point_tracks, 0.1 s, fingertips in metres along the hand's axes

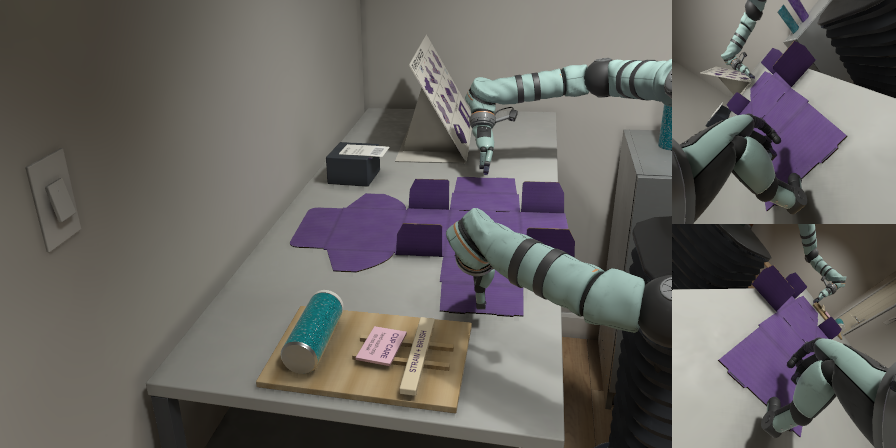R 372 -127 1755, 4 94 34, -20 34 -92, 30, tips 12 10 91, 13 69 91, 5 37 62. L 253 126 1225, 7 87 49, -19 50 -85, 31, tips 13 -9 91, 13 -69 91, 5 -37 62. Base. Camera 666, -5 -91 -42
0: (486.6, 124.0, 1.714)
1: (485.0, 169.0, 1.778)
2: (484.9, 174.6, 1.732)
3 thumb: (0.012, 0.010, 0.091)
4 index: (0.013, 0.069, 0.091)
5 middle: (0.005, 0.037, 0.062)
10: (483.2, 236.5, 1.166)
11: (480.7, 304.6, 1.204)
12: (481.2, 287.5, 1.247)
13 thumb: (0.013, -0.009, 0.091)
14 index: (0.013, -0.069, 0.091)
15 middle: (0.005, -0.037, 0.062)
base: (0.000, 0.000, 0.000)

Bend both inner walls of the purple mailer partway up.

0: (486.4, 127.0, 1.718)
1: (484.9, 171.7, 1.782)
2: (484.8, 177.4, 1.736)
4 index: (0.012, 0.069, 0.091)
10: (482.4, 240.1, 1.170)
11: (479.9, 307.8, 1.208)
12: (480.5, 290.7, 1.251)
13 thumb: (0.013, -0.009, 0.090)
15 middle: (0.006, -0.037, 0.063)
